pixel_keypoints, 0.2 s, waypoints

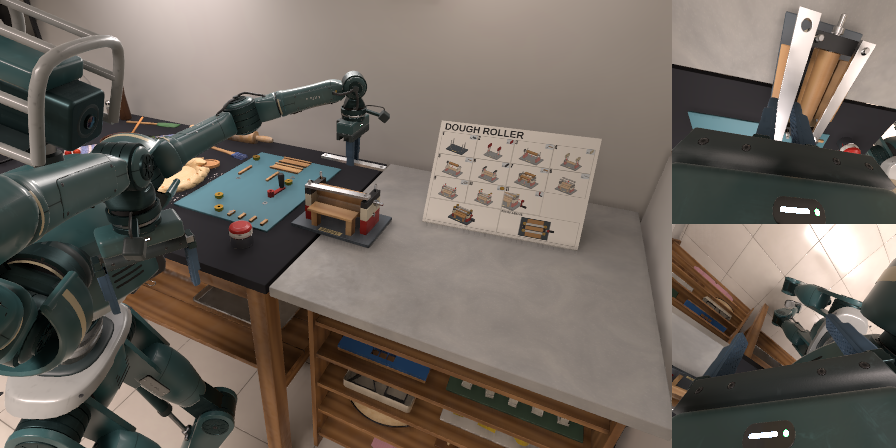R -280 103 672, 0 85 52, -83 29 -47, 110. L 48 -184 1232, 0 85 53, -48 47 -75, 19. Base. Camera 1573, 0 -85 -52

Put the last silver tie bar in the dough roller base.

R303498502 L516341502513404507517401496
